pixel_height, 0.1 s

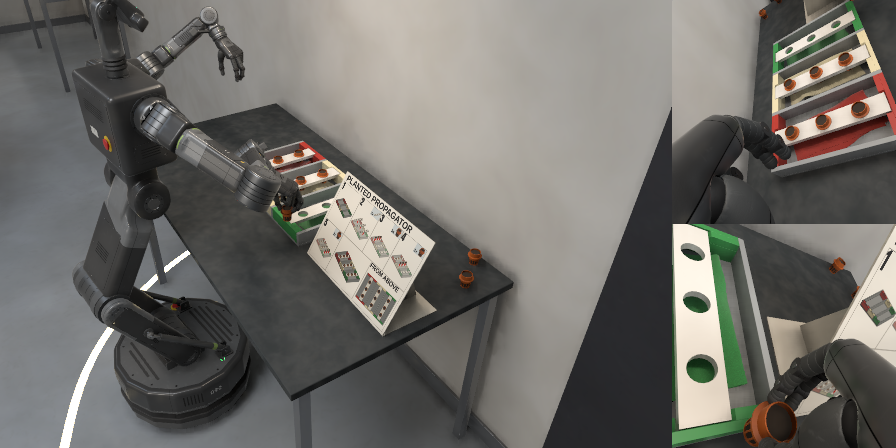R -152 1029 1511, 0 100 0, 100 0 -9, 28, tips 15 24 125, 25 65 126, 7 68 125, -10 43 56, -22 42 51. L -405 824 2119, -1 100 0, -79 0 61, 72, tips 15 -3 124, 24 -90 126, 6 -90 125, -10 -40 66, -21 -39 60. Base. Camera 1157, 0 59 81, 100 -1 0

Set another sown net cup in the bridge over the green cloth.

R291200128501493499485t501510498i499493498m500498499r500500500l500500500 L230074333500500500499t500500500i500499500m500499500r500500500l500500500 B500500500
